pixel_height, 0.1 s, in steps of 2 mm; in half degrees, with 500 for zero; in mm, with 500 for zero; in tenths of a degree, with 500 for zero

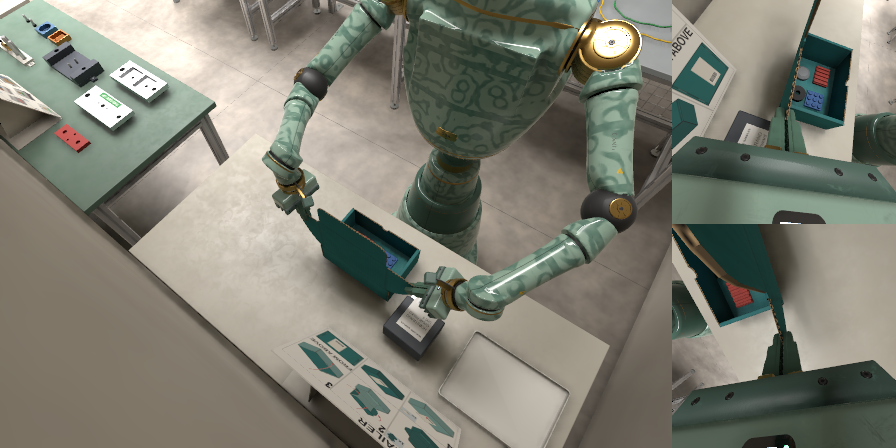R -152 917 547, 12 98 -13, -70 -1 -71, 2. L 113 939 339, -61 71 36, 52 1 85, 2. Base. Camera 1919, -7 87 49, 100 8 0

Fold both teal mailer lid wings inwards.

R308212501500519500498 L413283491501481500498 B500500500
